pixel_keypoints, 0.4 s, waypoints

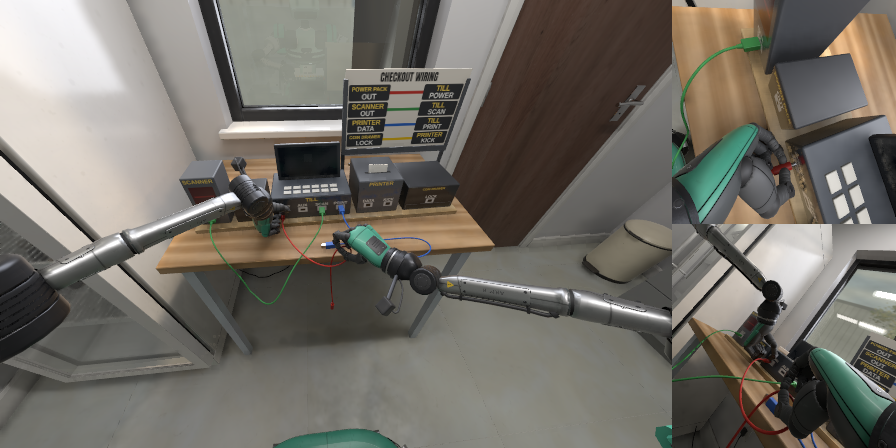R 4 60 570, -57 16 80, -50 -84 -19, 0, tips 17 38 107, 19 51 109, 7 45 64, -10 43 56, -22 42 51. L -155 -25 672, 53 -3 84, 72 -51 -47, 1, tips 17 -34 106, 19 -56 109, 7 -45 63, -10 -43 57, -22 -41 51. Base. Head -6 34. Camera 1283, 1 -73 -68

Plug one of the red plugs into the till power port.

R533527499504541501498527498t501506497i501495497m500500500r500500500l501500500 L414486500449484504447487497t502492495i502509495m500500500r500500500l501500500 B500500500 E500500
